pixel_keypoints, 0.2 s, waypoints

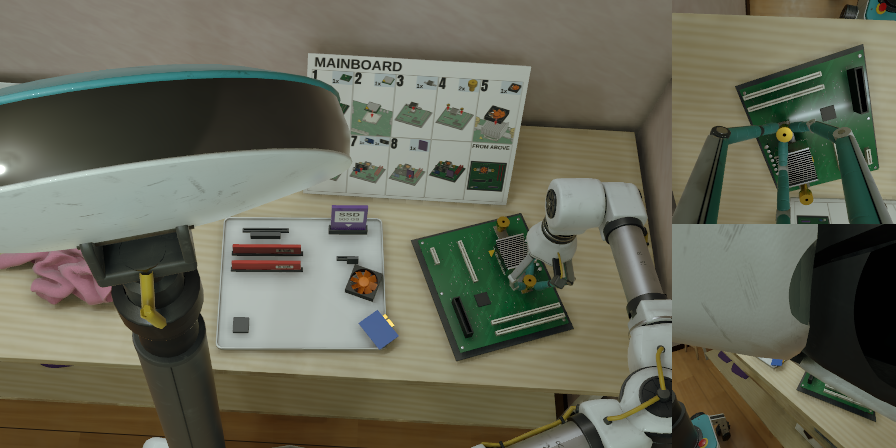R 365 108 1557, -3 48 87, -86 -46 23, 18, tips 0 -15 199, 14 8 199, -14 7 199. Base. Camera 1472, 3 -48 -88

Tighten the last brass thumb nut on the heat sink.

R707541500695592499688577500t500509497i488494495m513494495 B500500500
